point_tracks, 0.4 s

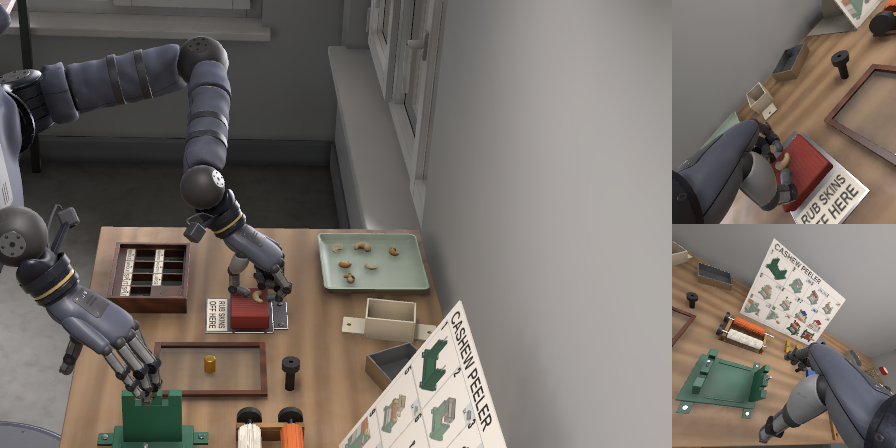R -288 193 1426, -6 86 50, 97 17 -17, 96, tips 15 -12 123, 21 106 124, 4 106 125, -13 107 122, -28 104 102. L -133 131 1913, -6 86 51, -98 -16 14, 15, tips 17 -26 106, 17 -68 107, 6 -44 75, -10 -40 66, -22 -39 60. Base. Camera 1121, 6 -86 -51
0: (105.1, 296.3, 1.366)
1: (66.5, 365.7, 1.436)
2: (152.0, 383.0, 1.417)
3: (0.015, -0.012, 0.123)
4: (0.021, 0.106, 0.124)
5: (0.004, 0.106, 0.125)
6: (-0.013, 0.107, 0.122)
7: (-0.028, 0.104, 0.102)
10: (259.2, 239.6, 1.853)
11: (247.3, 297.8, 1.916)
12: (267.2, 301.2, 1.911)
13: (0.017, -0.026, 0.106)
14: (0.017, -0.068, 0.107)
15: (0.006, -0.044, 0.075)
16: (-0.010, -0.040, 0.066)
17: (-0.022, -0.039, 0.060)
base: (0.000, 0.000, 0.000)

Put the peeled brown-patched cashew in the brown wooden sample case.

10: (259.1, 241.0, 1.854)
11: (248.8, 299.4, 1.917)
12: (265.6, 302.3, 1.913)
13: (0.018, -0.030, 0.106)
14: (0.017, -0.064, 0.107)
15: (0.006, -0.043, 0.074)
16: (-0.010, -0.039, 0.066)
17: (-0.021, -0.039, 0.060)
